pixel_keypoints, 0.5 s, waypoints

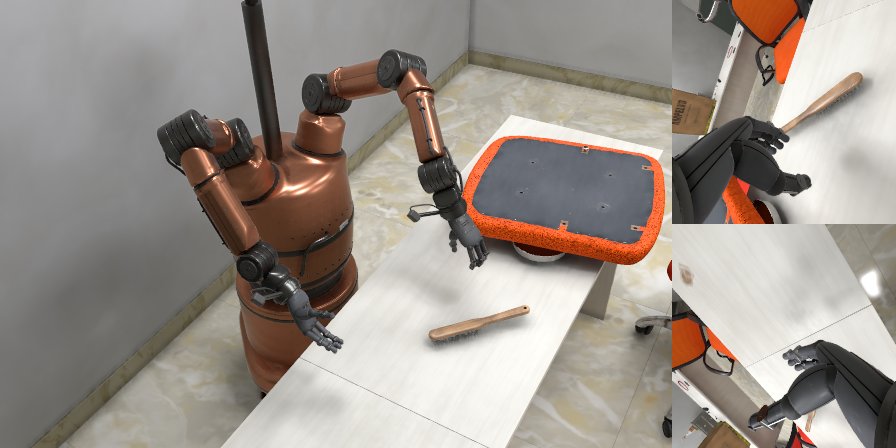R -8 223 1436, 83 27 -49, 9 80 59, 81, tips 12 -7 104, 18 86 105, 3 87 105, -10 87 102. L 300 76 1634, 10 63 77, -61 -57 55, 50, tips 13 -8 105, 18 -70 105, 3 -71 106, -10 -71 102. Camera 1241, -7 -78 -62

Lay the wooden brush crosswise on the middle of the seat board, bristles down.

R449631500t500500500i500500500m500501500r500500500 L601591488613622482624650476t500500500i500500500m500499500
